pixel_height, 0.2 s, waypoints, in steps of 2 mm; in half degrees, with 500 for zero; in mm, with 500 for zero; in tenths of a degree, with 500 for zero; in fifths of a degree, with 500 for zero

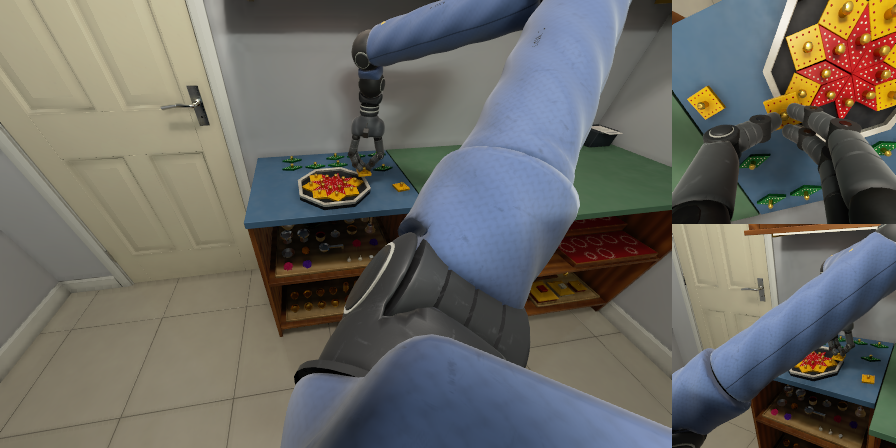R 105 410 843, -1 100 0, -97 -1 25, 3, tips 0 -15 176, 15 13 179, -15 9 177. Base. Head -64 39. Camera 1270, 0 63 77, 100 0 0

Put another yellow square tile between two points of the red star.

R351161430500495500497t500503499i500495498m500500500 B500500500
